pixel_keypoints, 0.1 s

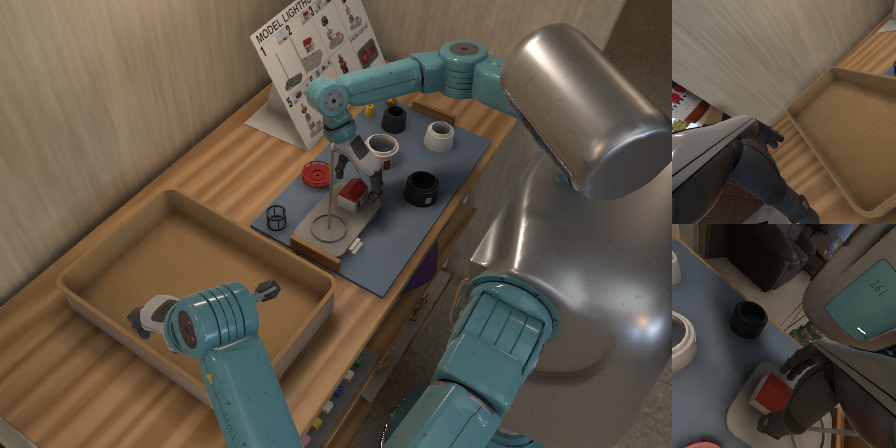R 42 -84 1243, -17 54 82, 79 57 -21, 65, tips 15 7 124, 21 87 126, 4 87 125. L -212 169 796, -4 64 77, 84 43 -32, 96, tips 15 12 123, 21 -106 124, 4 -106 125. Base. Camera 975, 4 -64 -77

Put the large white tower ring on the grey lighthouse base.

R529373495505402505538450492t500487500i500513500m500514500 L330612500 B500500500
